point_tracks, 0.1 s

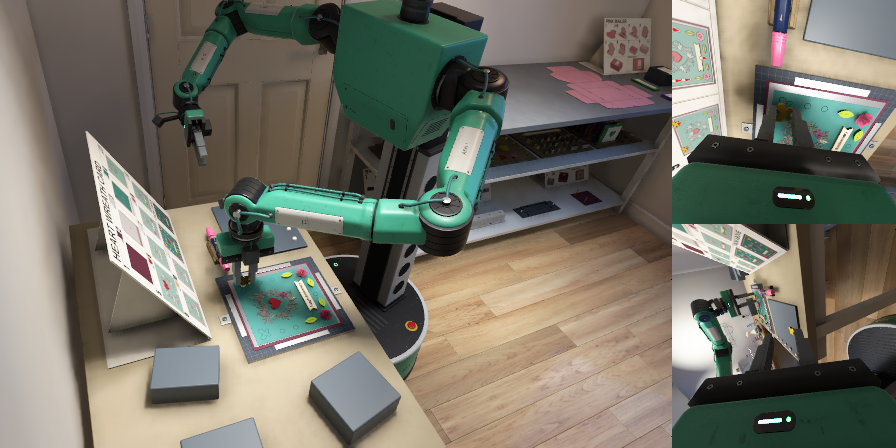R -366 -183 1318, 32 89 -33, -30 43 85, 31. L -201 117 1055, -14 78 62, 89 -17 42, 22. Base. Camera 1666, 14 -78 -62
0: (191.5, 120.7, 1.358)
1: (202.0, 151.2, 1.296)
2: (200.7, 161.4, 1.340)
10: (244.8, 234.6, 0.981)
11: (252.8, 274.1, 1.064)
12: (234.0, 278.3, 1.046)
base: (0.000, 0.000, 0.000)

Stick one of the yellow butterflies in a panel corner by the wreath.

0: (191.6, 120.6, 1.358)
1: (202.0, 151.2, 1.296)
2: (200.8, 161.4, 1.340)
10: (245.0, 235.5, 0.984)
11: (252.1, 275.0, 1.066)
12: (234.9, 278.9, 1.050)
